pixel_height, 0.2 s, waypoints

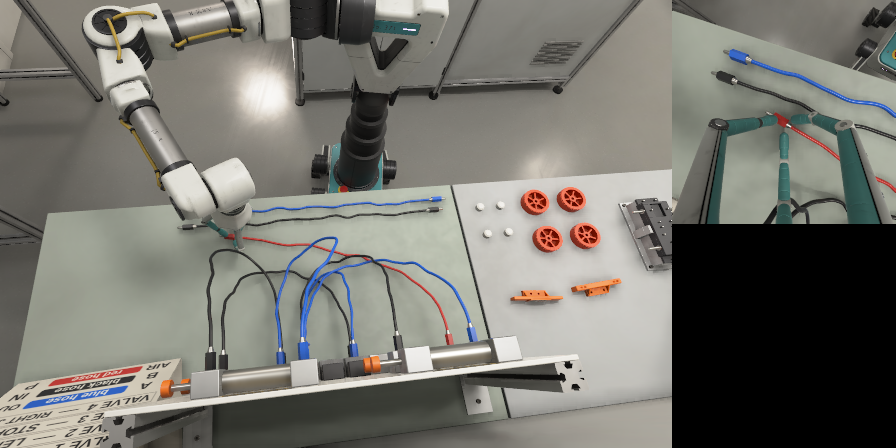R -209 884 320, -18 98 2, 98 18 -9, 24, tips 0 -18 199, 16 9 199, -16 10 199. Base. Camera 904, 6 93 37, 100 -6 0

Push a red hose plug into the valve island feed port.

R230235014500500501501t500499501i500500500m500500500 B500500500
